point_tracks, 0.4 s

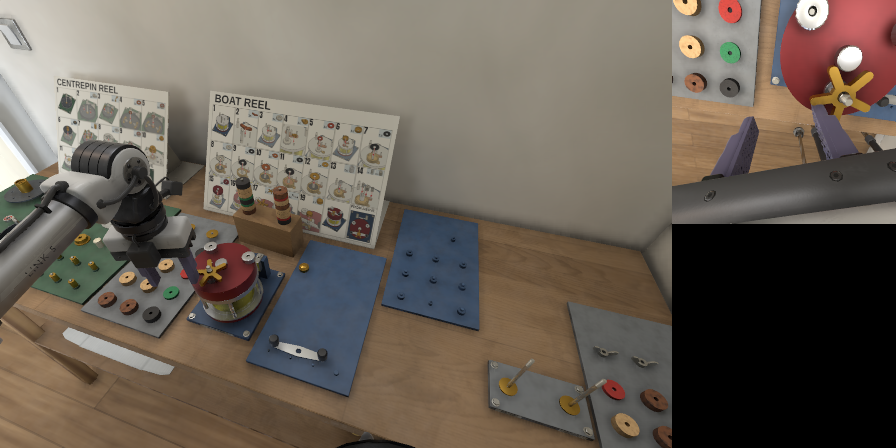R -284 93 563, 1 73 68, 100 -5 5, 57. Base. Head 18 43. Camera 601, 0 -73 -68
0: (144.8, 226.1, 0.481)
1: (150.4, 277.3, 0.561)
2: (195.2, 274.6, 0.564)
base: (0.000, 0.000, 0.000)
head: (0.315, 0.749)

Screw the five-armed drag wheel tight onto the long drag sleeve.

0: (156.9, 211.7, 0.505)
1: (160.3, 262.6, 0.585)
2: (203.2, 260.2, 0.589)
head: (0.313, 0.750)
